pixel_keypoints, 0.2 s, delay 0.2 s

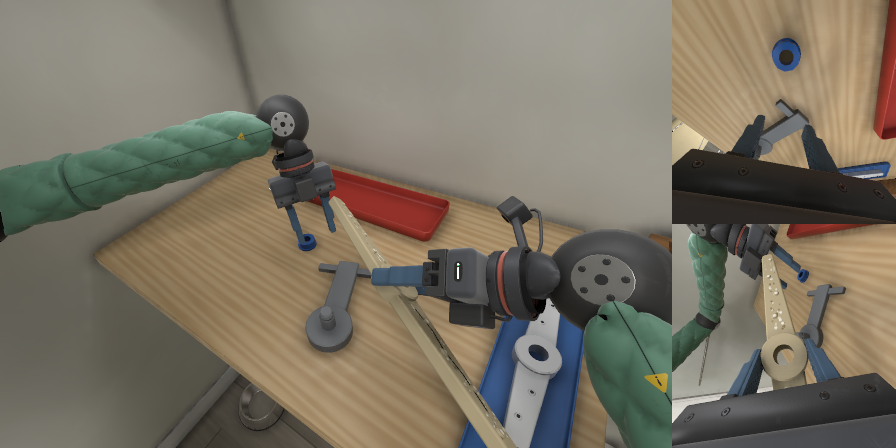R 79 74 413, -70 12 71, 70 30 64, 57. L -39 13 630, 25 89 39, 93 -33 17, 52. Camera 499, -10 -76 -64

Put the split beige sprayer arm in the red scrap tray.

R696623426572566459597599443 L464422453508502421474529404
